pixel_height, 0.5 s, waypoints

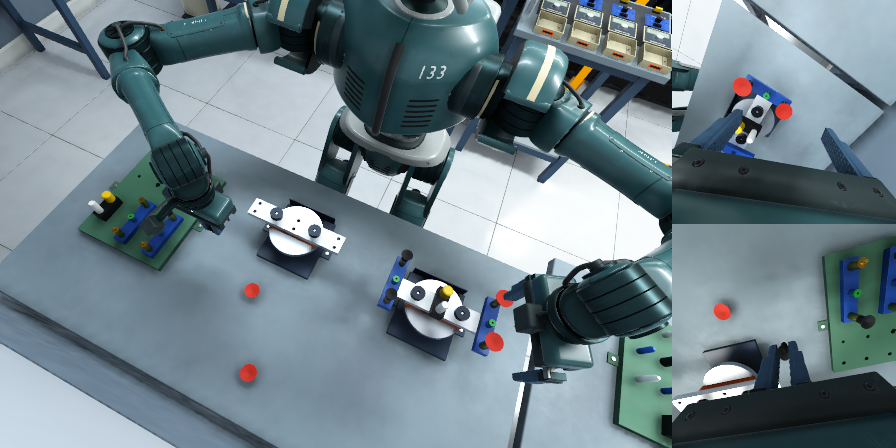R -208 637 318, -1 100 2, -90 -2 43, 14. L 310 541 97, 1 100 1, -11 1 -99, 110. Base. Camera 757, 5 89 46, 100 -6 0

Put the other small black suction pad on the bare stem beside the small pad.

R152230113500501500496 L517334216
